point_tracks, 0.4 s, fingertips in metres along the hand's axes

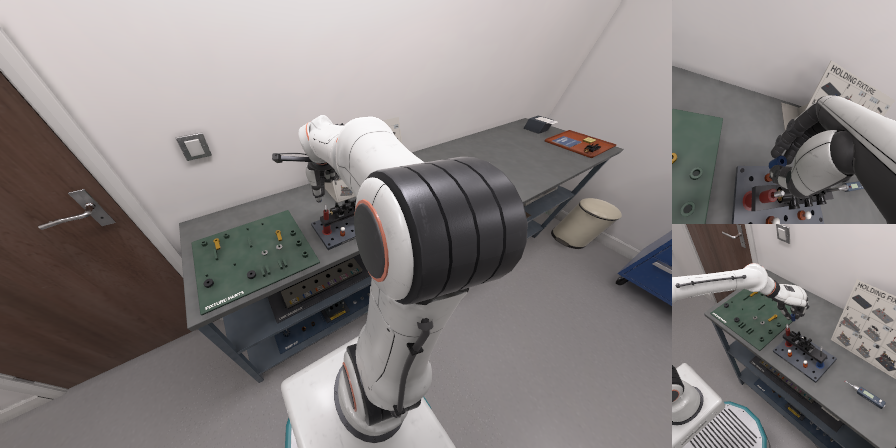R -62 -107 798, 0 71 70, -3 -70 71, 10, tips 21 49 176, 34 80 178, 9 81 177, -14 61 80, -31 59 72. Base. Head -28 45. Camera 658, 0 -71 -70
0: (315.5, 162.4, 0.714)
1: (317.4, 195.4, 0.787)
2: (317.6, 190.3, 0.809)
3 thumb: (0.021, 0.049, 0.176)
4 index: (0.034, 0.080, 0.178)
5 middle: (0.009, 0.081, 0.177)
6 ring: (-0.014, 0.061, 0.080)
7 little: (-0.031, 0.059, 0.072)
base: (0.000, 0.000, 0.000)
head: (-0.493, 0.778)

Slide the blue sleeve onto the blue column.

0: (345.1, 153.6, 0.722)
1: (344.5, 186.2, 0.799)
2: (345.0, 183.0, 0.813)
3 thumb: (0.023, 0.063, 0.172)
4 index: (0.032, 0.072, 0.175)
5 middle: (0.009, 0.075, 0.175)
6 ring: (-0.014, 0.061, 0.079)
7 little: (-0.030, 0.059, 0.072)
head: (-0.492, 0.778)
